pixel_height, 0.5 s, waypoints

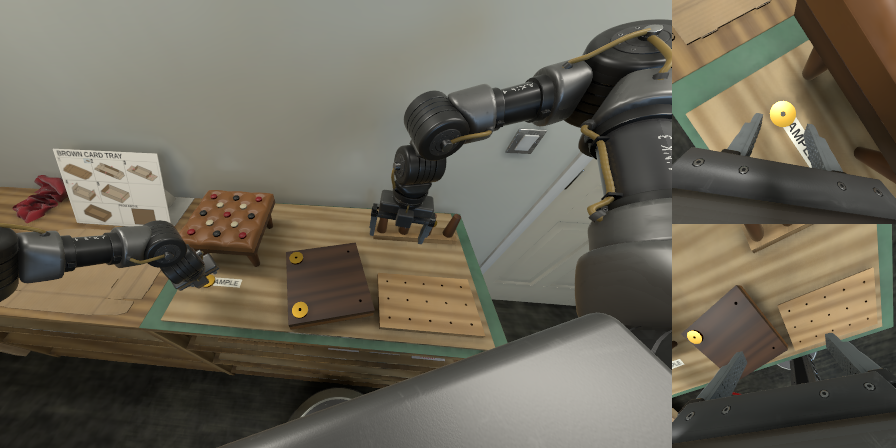R 153 460 370, 0 100 0, 98 0 -22, 110. L -425 671 365, -27 91 32, 77 0 64, 58. Base. Head -16 49. Camera 745, 0 75 66, 100 0 0

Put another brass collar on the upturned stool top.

R395233285 L205278029500500500500 B500500500
